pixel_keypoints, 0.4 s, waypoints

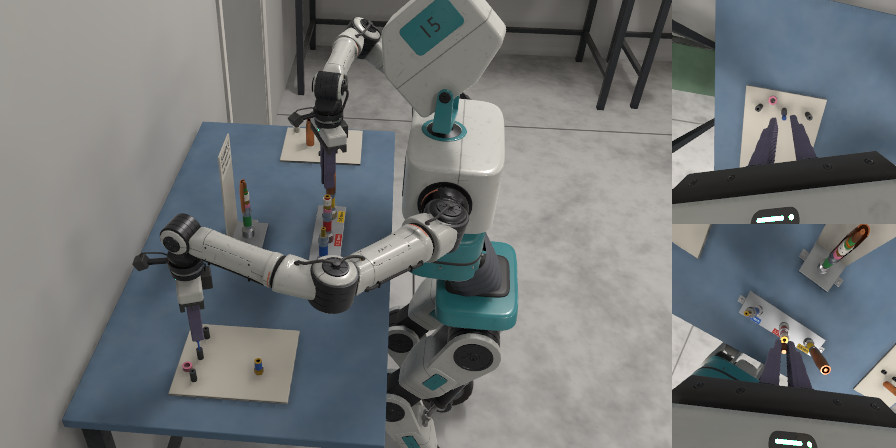R -20 -106 1687, -1 78 62, -33 -59 73, 11. L -293 221 1438, -1 78 62, -24 -60 76, 24. Base. Camera 2008, 1 -78 -62

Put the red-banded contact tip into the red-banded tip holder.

R491374501492440504490433499 L354593499360644499362667499 B500500500
